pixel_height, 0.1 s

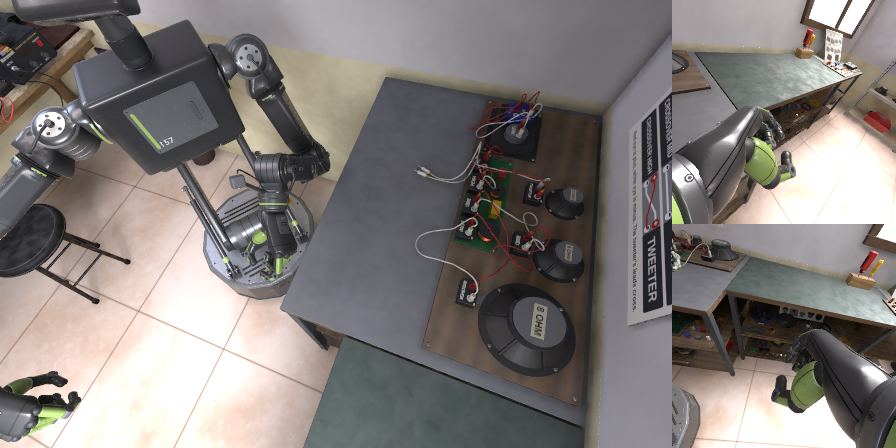R -558 654 17, 23 91 33, 82 0 -57, 11, tips 18 28 107, 18 65 107, 7 44 74, -10 40 66, -22 39 59. L -232 664 241, -58 61 -54, -69 -3 72, 10, tips 17 -29 107, 18 -65 108, 6 -43 74, -10 -40 66, -22 -39 59. Base. Camera 807, -8 88 46, 100 9 0

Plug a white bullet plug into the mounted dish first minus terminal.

R071387154500500500501t500500500i500500500m500500499r500500500l501500500 L255271144500500500500t500500500i500500500m500499500r500500500l500500500 B504503535
